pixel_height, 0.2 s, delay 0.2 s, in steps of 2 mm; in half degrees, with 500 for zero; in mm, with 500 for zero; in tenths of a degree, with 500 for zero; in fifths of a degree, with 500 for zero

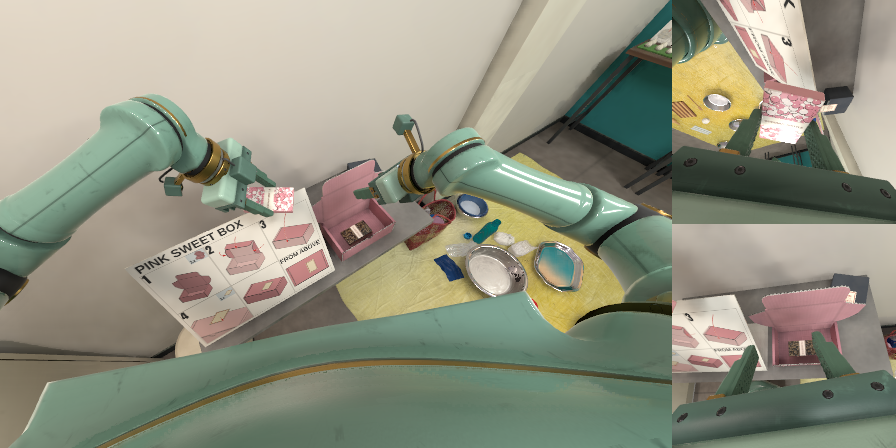R 80 375 337, -42 76 50, 76 -1 65, 68. L -141 361 289, 43 88 21, -1 -23 97, 54. Base. Head -10 58. Camera 1528, 0 85 53, 100 0 0

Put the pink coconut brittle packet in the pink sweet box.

R368185579501500499500 L262199585501500499494 B524393518 E500500
